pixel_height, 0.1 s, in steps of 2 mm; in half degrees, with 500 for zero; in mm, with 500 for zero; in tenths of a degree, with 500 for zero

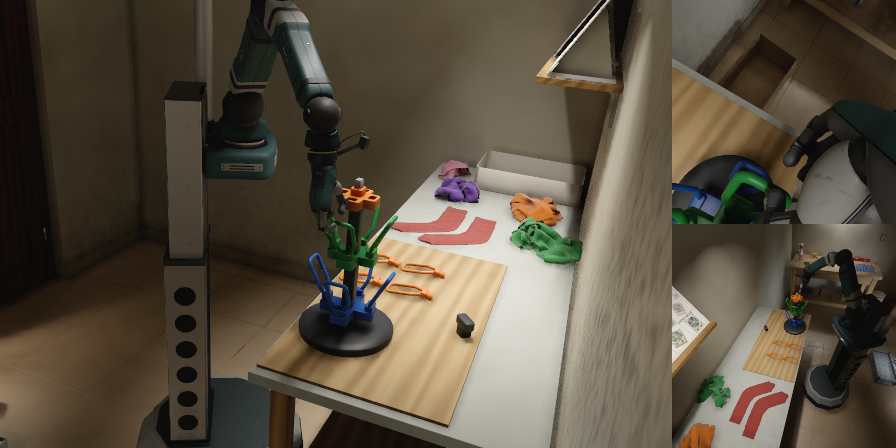R 42 534 1282, 39 84 38, -39 52 -76, 15, tips 17 26 107, 18 68 108, 6 44 74. Base. Camera 1727, 3 39 92, 100 -7 0

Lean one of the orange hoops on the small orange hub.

R352211610496489499501t500500500i500500500m500500500 B500500500
